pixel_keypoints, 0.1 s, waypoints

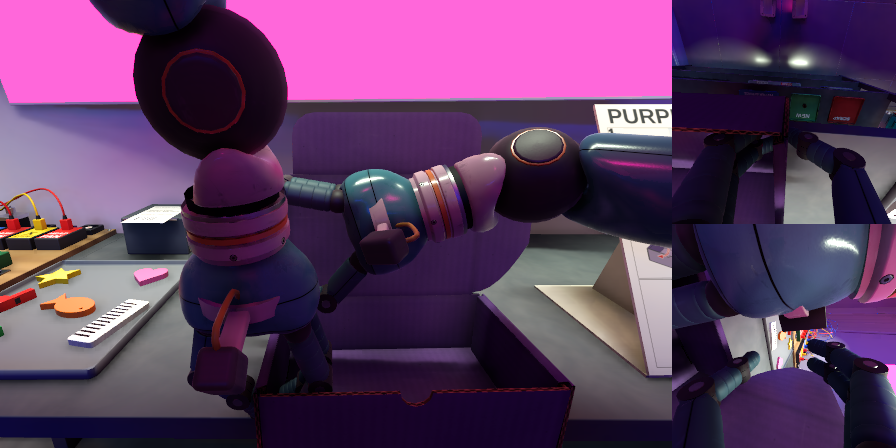R -68 31 302, -94 29 20, -34 -91 -25, 52, tips 0 -35 145, 12 33 146, -12 34 147. L -53 144 266, 3 91 42, -100 3 1, 4, tips 0 10 142, 12 -11 144, -12 -11 144. Base. Head 0 17. Camera 246, 0 -96 -30

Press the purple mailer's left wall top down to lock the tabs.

R549531521443636525410532524t500500500i500500500m500500500 L415581500423767502447766502t500497499i500505498m500506499 B501500500 E499500
